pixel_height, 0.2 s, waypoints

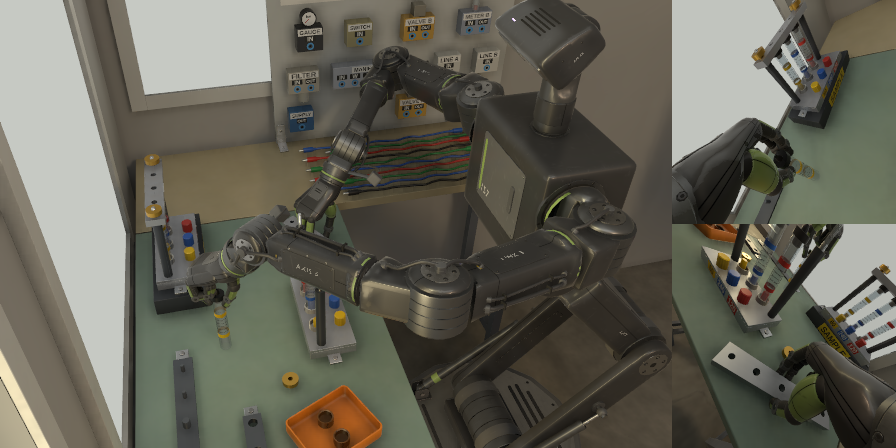R -45 943 1118, -3 100 -3, -72 -4 -70, 31, tips 15 22 124, 24 67 126, 6 68 125, -10 40 61, -21 40 55. L -215 833 820, -3 100 2, 91 3 -42, 14, tips 15 -33 123, 24 -61 125, 6 -62 124, -10 -40 61, -21 -40 55. Base. Camera 959, 0 63 78, 100 0 0

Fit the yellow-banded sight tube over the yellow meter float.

R317238016500500500485t502521495i499489497m500490497r500500498l500500498 L218298127500500500486t502485495i498509497m500507497r500500498l500500498 B500500500
